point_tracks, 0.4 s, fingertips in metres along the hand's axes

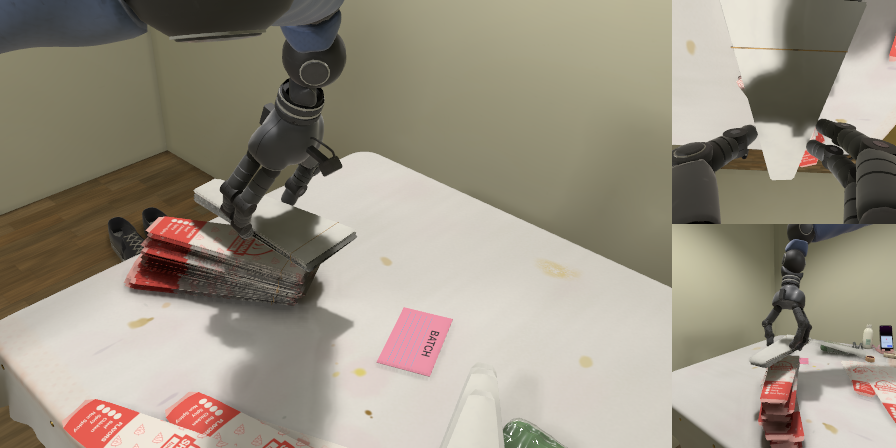R -99 -25 1080, -28 67 69, -68 37 -63, 70, tips 0 -46 176, 15 51 178, -15 42 177. Camera 731, 0 -84 -55
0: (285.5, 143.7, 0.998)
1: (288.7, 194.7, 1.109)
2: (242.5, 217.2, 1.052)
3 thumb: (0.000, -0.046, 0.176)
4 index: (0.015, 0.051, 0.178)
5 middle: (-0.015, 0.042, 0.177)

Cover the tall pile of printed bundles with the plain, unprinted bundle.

0: (252.7, 143.0, 1.029)
1: (242.8, 196.8, 1.130)
2: (217.3, 220.1, 1.070)
3 thumb: (0.000, -0.033, 0.174)
4 index: (0.015, 0.035, 0.177)
5 middle: (-0.015, 0.037, 0.177)
